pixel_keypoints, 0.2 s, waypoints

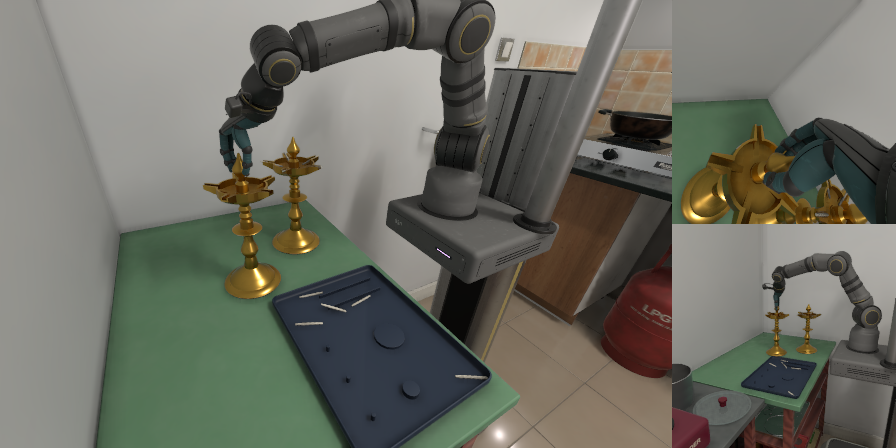R -185 -108 583, -3 88 47, -79 -31 53, 25, tips 14 20 104, 18 57 106, 4 58 105. Base. Camera 467, 4 -88 -48

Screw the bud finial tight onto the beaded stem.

R396314501404418501403411502t500506499i499495499m500498500 B500500500
